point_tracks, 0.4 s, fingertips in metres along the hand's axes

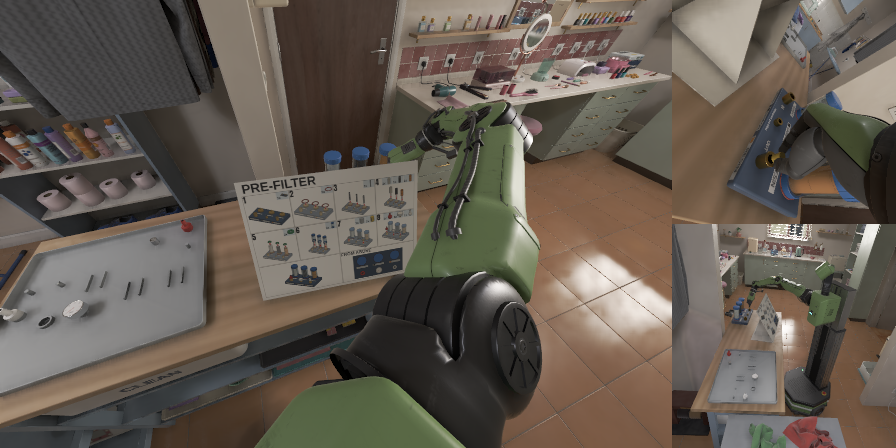R 203 -164 778, -5 45 89, -98 15 -13, 3, tips 15 34 124, 16 58 126, 6 45 62, -10 43 56. Base. Head -49 48. Camera 563, 0 -66 -75
0: (404.6, 150.1, 0.672)
1: (396.4, 175.4, 0.780)
2: (390.2, 176.2, 0.777)
3 thumb: (0.015, 0.034, 0.124)
4 index: (0.016, 0.058, 0.126)
5 middle: (0.006, 0.045, 0.062)
6 ring: (-0.010, 0.043, 0.056)
base: (0.000, 0.000, 0.000)
head: (-0.850, 0.845)

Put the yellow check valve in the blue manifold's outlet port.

0: (403.9, 152.9, 0.677)
1: (395.5, 177.7, 0.785)
2: (390.1, 178.3, 0.782)
3 thumb: (0.016, 0.042, 0.121)
4 index: (0.017, 0.049, 0.122)
6 ring: (-0.010, 0.043, 0.055)
base: (0.000, 0.000, -0.001)
head: (-0.849, 0.845)
